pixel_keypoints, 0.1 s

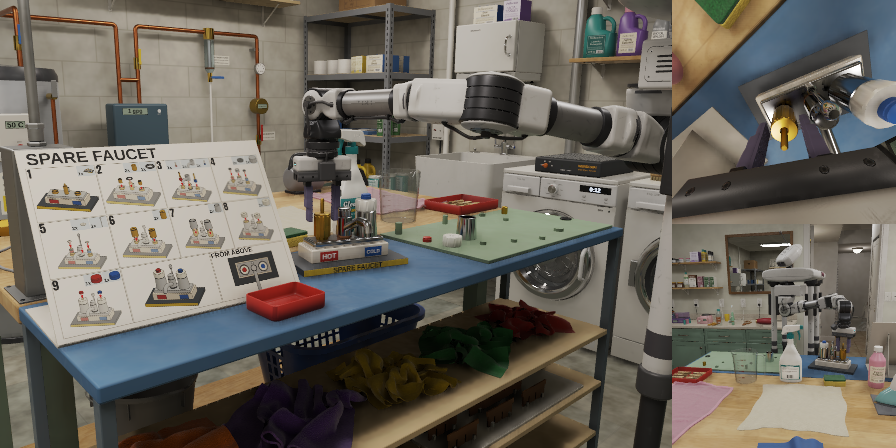R -29 -19 1232, -1 98 21, 96 -5 27, 43. Base. Camera 1208, 1 -98 -21

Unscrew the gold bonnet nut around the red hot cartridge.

R485399500471485510501486490 B500500500
